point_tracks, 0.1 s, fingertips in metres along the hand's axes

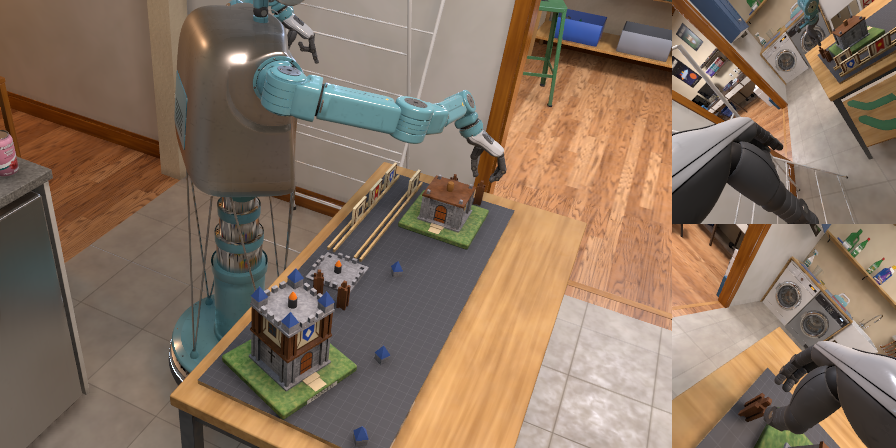R 420 -140 1916, -7 82 57, 94 25 -24, 32, tips 15 23 124, 24 70 126, 7 70 125. L -115 -539 2200, -8 82 57, -99 -10 2, 64, tips 15 8 124, 15 -100 126, 6 -43 74. Base. Camera 1059, 7 -82 -57
0: (491.9, 135.8, 1.848)
1: (474.2, 171.5, 1.923)
2: (492.3, 175.8, 1.910)
3 thumb: (0.015, 0.023, 0.124)
4 index: (0.024, 0.070, 0.126)
5 middle: (0.007, 0.070, 0.125)
10: (301.5, 20.7, 2.132)
11: (286.9, 55.8, 2.201)
12: (312.6, 58.4, 2.199)
13 thumb: (0.015, 0.008, 0.124)
14 index: (0.015, -0.100, 0.126)
15 middle: (0.006, -0.043, 0.074)
base: (0.000, 0.000, 0.000)

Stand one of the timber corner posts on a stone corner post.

0: (491.7, 137.1, 1.850)
1: (473.8, 172.6, 1.925)
2: (492.1, 177.0, 1.912)
3 thumb: (0.015, 0.024, 0.124)
10: (301.5, 20.7, 2.132)
11: (286.9, 55.8, 2.201)
12: (312.6, 58.4, 2.200)
13 thumb: (0.015, 0.007, 0.124)
14 index: (0.015, -0.101, 0.126)
